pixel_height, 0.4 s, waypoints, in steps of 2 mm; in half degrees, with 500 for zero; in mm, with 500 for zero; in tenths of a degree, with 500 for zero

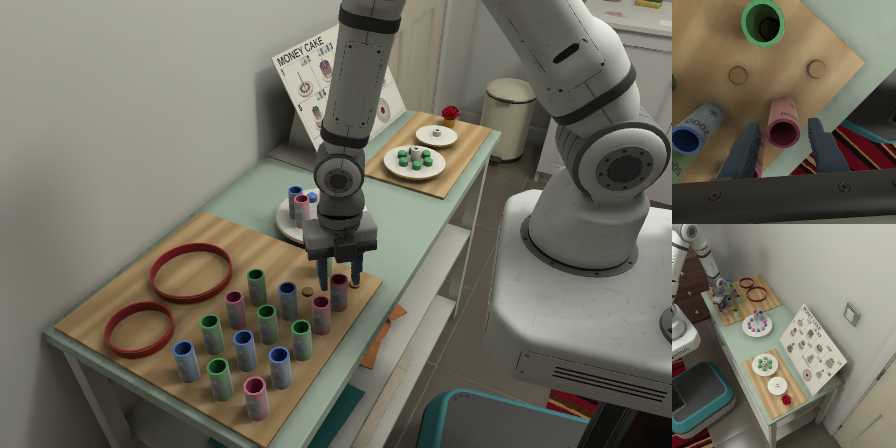R 7 622 638, 0 100 0, 97 0 24, 44. Base. Camera 1447, 0 62 79, 100 0 0

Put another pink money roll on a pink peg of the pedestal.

R338278413500500500480 B500500500
